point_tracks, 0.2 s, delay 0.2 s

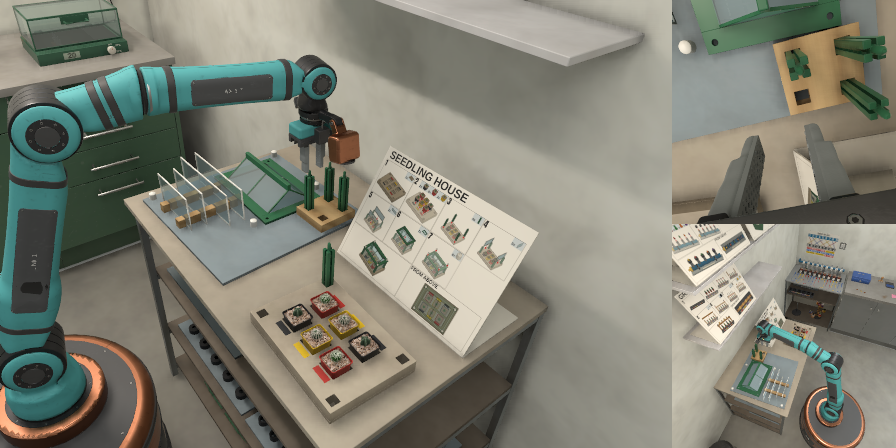R -59 -149 1311, -4 80 59, 77 -35 53, 34. Base. Camera 865, 4 -80 -60
0: (312.2, 119.2, 1.240)
1: (302.8, 166.7, 1.297)
2: (319.9, 160.4, 1.326)
base: (0.000, 0.000, 0.000)

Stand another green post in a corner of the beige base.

0: (309.4, 120.2, 1.295)
1: (300.4, 165.6, 1.353)
2: (316.8, 159.5, 1.381)
